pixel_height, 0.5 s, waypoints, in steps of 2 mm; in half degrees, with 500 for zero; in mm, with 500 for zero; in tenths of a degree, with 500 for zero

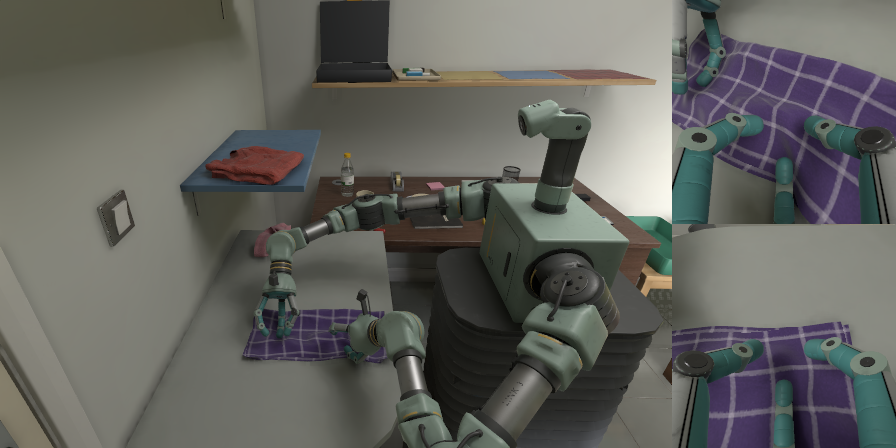R -164 726 750, -1 64 -77, -85 40 35, 45, tips 0 -30 147, 26 15 147, -26 15 147. L 13 726 732, -47 64 60, 66 -19 72, 46, tips 0 30 146, 26 -15 146, -28 -16 146. Base. Camera 1543, -1 48 88, 100 2 0

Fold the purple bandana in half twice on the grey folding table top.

R277331408499500500502t500500500i500500500m498501501 L345336407501500499503t500500500i500500500m494502501 B500500500
